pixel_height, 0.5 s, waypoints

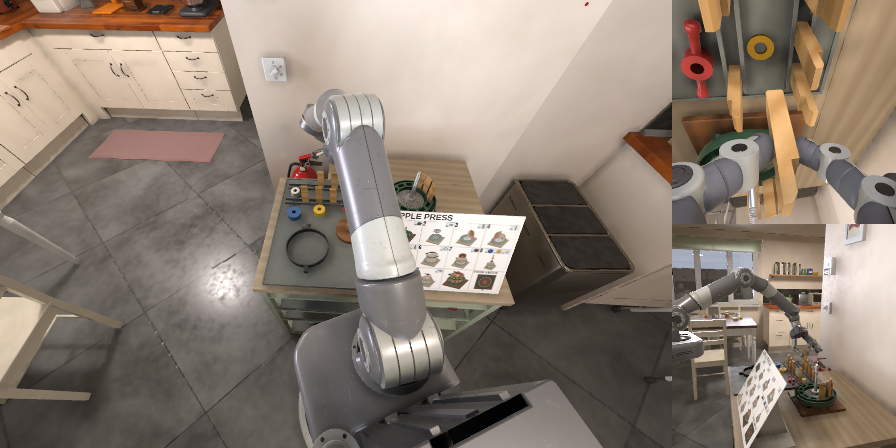R 64 724 790, 47 87 14, 3 -18 98, 10, tips 0 -18 175, 30 95 176, 0 15 177, -30 95 177. Base. Camera 907, 0 81 58, 100 0 0

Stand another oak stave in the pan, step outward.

R396167168495498501490t500517492i500500500m500473487r500500500 B500500500
